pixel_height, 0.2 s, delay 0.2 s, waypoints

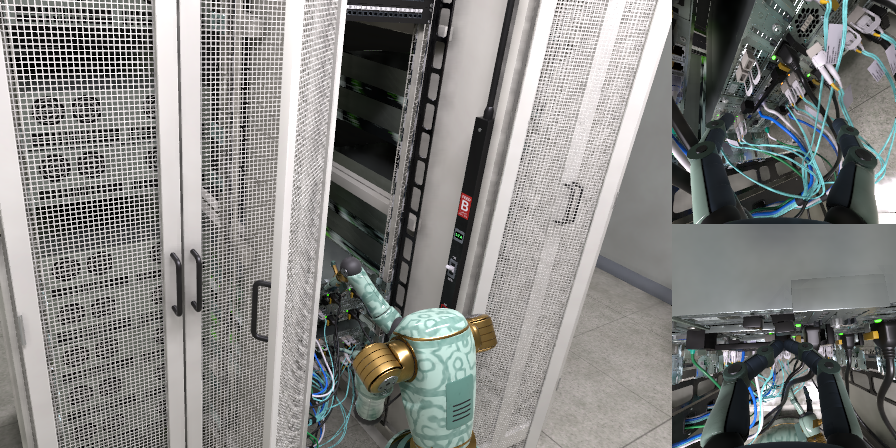R 68 985 1667, -33 80 51, 84 0 54, 0, tips 0 -5 96, 0 5 97. L 138 1210 1599, -64 54 55, 64 77 -1, 79, tips 0 46 97, 0 -45 97. Camera 1283, 4 41 91, 100 -9 0

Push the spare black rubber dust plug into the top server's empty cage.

R327288298t500519489i500473481 L343358073500500500501t500500500i500499500
